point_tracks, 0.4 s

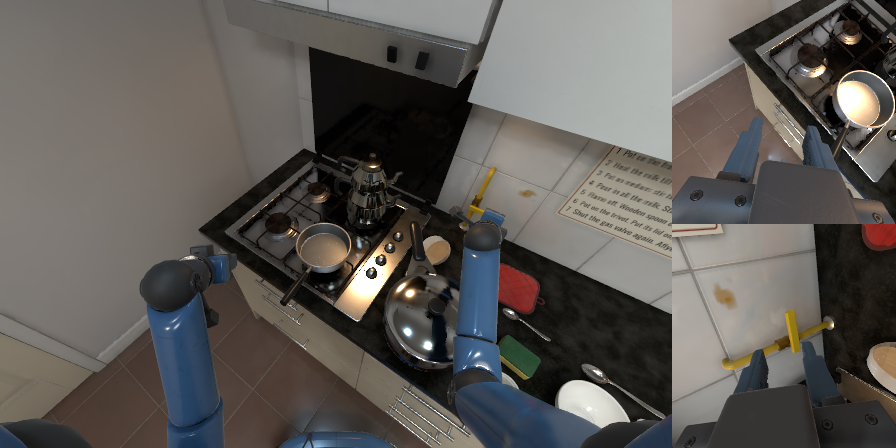R 445 -9 862, 51 -22 83, -29 87 41, 40. L -259 84 664, -6 -3 100, 100 -7 6, 46. Base. Head 0 50. Camera 911, 0 -64 -77
0: (484.8, 229.9, 0.762)
1: (493.6, 210.7, 0.850)
2: (483.3, 228.8, 0.874)
10: (197.9, 270.9, 0.545)
11: (234.2, 259.4, 0.666)
12: (204.0, 261.8, 0.662)
base: (0.000, 0.000, 0.000)
head: (0.001, 0.872)

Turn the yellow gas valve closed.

0: (484.7, 232.8, 0.689)
1: (494.4, 211.5, 0.777)
2: (483.1, 231.2, 0.801)
10: (198.0, 271.0, 0.545)
11: (234.3, 259.5, 0.666)
12: (204.1, 261.9, 0.662)
head: (0.004, 0.871)
